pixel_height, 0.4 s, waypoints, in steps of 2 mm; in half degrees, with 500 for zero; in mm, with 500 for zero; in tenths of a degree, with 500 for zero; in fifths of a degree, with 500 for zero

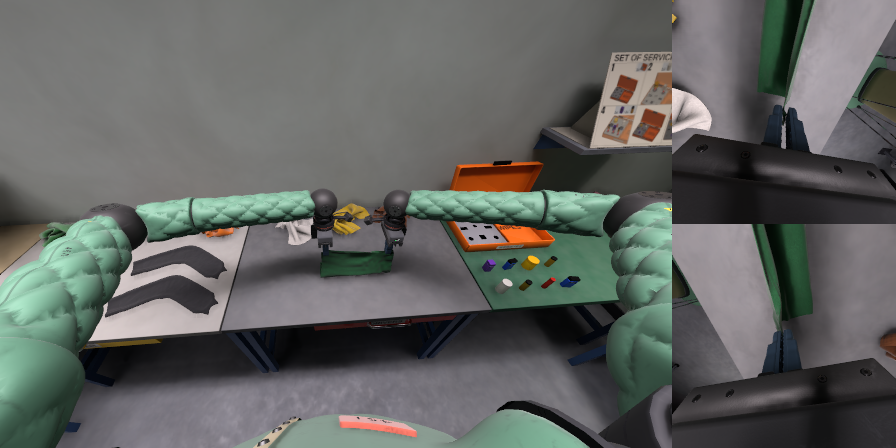R 192 651 526, 0 100 -6, -8 6 99, 2. L -38 635 509, 1 100 -7, 8 -7 -99, 7. Base. Head -5 44. Camera 1581, 0 70 71, 100 0 0

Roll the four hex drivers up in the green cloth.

R386248463496500499498 L325248470496500500499
